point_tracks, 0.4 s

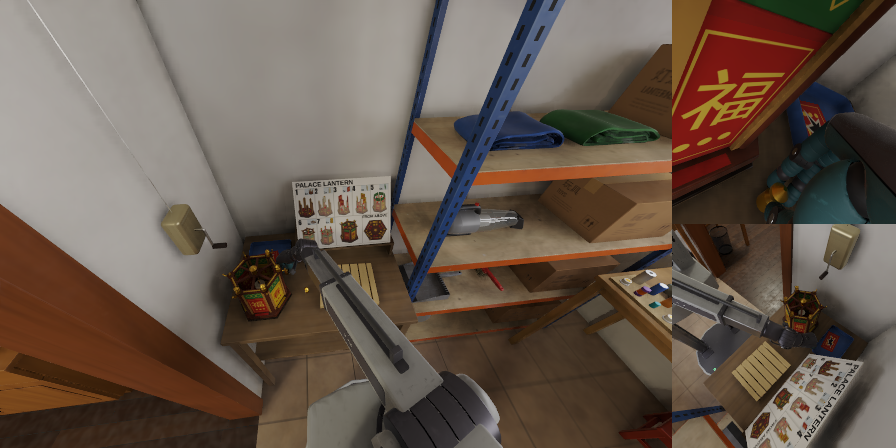R -221 209 1012, -1 71 70, -91 -30 30, 6, tips 15 39 120, 24 63 123, 6 56 121, -8 31 76, -17 31 67. Base. Camera 880, 0 -72 -70
0: (281.9, 252.9, 0.928)
1: (288.5, 270.4, 1.008)
2: (283.7, 268.3, 1.016)
3: (0.015, 0.039, 0.120)
4: (0.024, 0.063, 0.123)
5: (0.006, 0.056, 0.121)
6: (-0.008, 0.031, 0.076)
7: (-0.017, 0.031, 0.067)
base: (0.000, 0.000, 0.000)

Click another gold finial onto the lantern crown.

0: (281.1, 249.9, 0.913)
1: (287.3, 267.6, 0.995)
2: (283.6, 266.0, 1.001)
3: (0.016, 0.048, 0.117)
4: (0.022, 0.053, 0.120)
5: (0.006, 0.053, 0.120)
6: (-0.008, 0.029, 0.070)
7: (-0.016, 0.030, 0.061)
